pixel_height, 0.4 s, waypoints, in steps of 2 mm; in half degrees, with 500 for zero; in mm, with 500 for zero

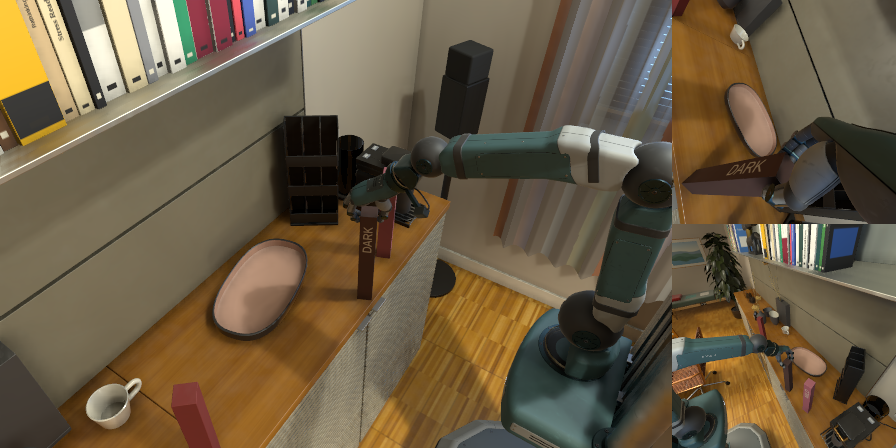R 70 721 834, 4 95 31, -99 0 12, 35, tips 15 19 124, 21 69 125, 4 69 125. Camera 1852, 0 66 75, 100 0 0

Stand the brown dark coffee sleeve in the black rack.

R364203585494505501485t500504499i500498499m500499500
